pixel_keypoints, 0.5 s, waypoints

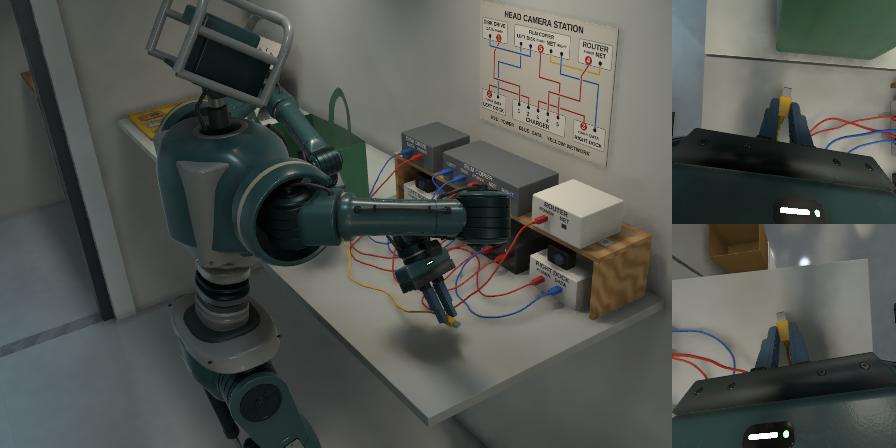R 217 177 1457, 43 90 -2, -77 36 -53, 15. L -48 -39 1863, -12 48 87, 94 -24 26, 15. Base. Camera 933, -9 -88 -46

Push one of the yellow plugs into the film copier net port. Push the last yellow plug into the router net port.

R605488474641553494640560495 L522421407537460408528460416 B500500500
